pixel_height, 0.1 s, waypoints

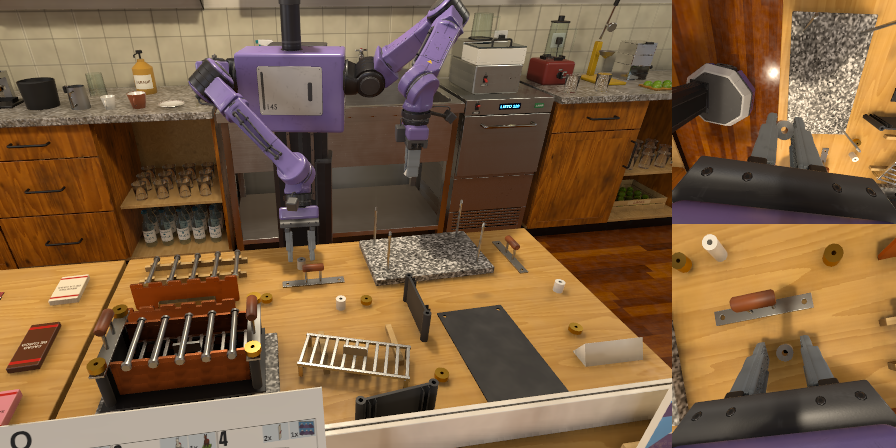R -87 600 897, 5 90 -43, -99 -1 -13, 42. L 191 425 1030, 0 100 0, 2 0 -100, 20. Base. Camera 636, 0 49 87, 100 0 0

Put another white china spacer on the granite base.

R301261018500499499500 L410168211499500500480
